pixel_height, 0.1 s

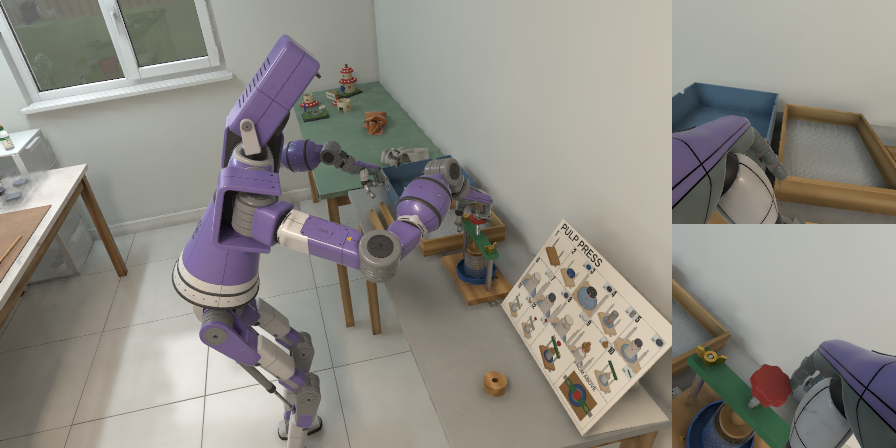R 286 771 1146, 0 100 0, 93 0 37, 49, tips 15 6 125, 14 96 124, 6 44 74, -10 41 66. L 50 856 1527, 31 77 -56, -87 0 -49, 27, tips 15 -18 124, 15 -76 126, 6 -43 74, -10 -40 66. Base. Camera 998, -7 54 84, 99 12 0

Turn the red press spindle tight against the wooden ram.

R468224225500495500495t500500500i500489501m500500499r500500499 L379191142t500500500i500500499m500500500r500500500 B500500500
